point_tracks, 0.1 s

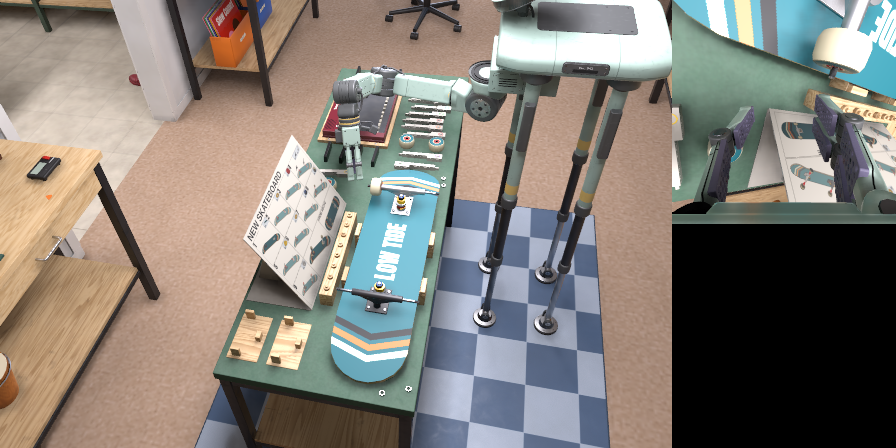R 57 -162 1847, 11 93 36, 3 36 -93, 64. Base. Camera 1346, -7 -69 -72
0: (349.6, 132.8, 1.804)
1: (352.7, 167.1, 1.886)
2: (354.2, 174.6, 1.808)
base: (0.000, 0.000, 0.000)

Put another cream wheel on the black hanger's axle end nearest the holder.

0: (353.1, 132.9, 1.812)
1: (349.4, 166.4, 1.898)
2: (352.5, 174.9, 1.821)
